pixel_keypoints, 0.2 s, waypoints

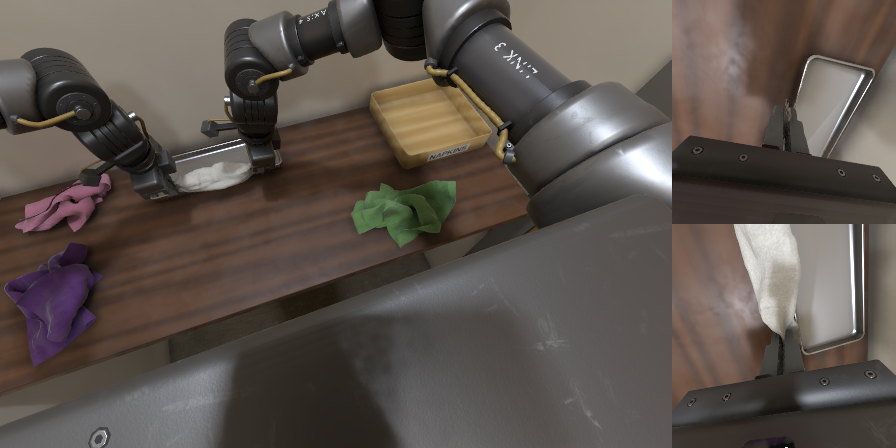R -180 -136 688, -20 34 92, -32 -91 26, 4. L -367 -79 657, -6 32 95, -32 -90 29, 5. Base. Camera 619, 0 -46 -89

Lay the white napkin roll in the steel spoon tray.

R414353529418405526416395523 L302392529332428524334438528
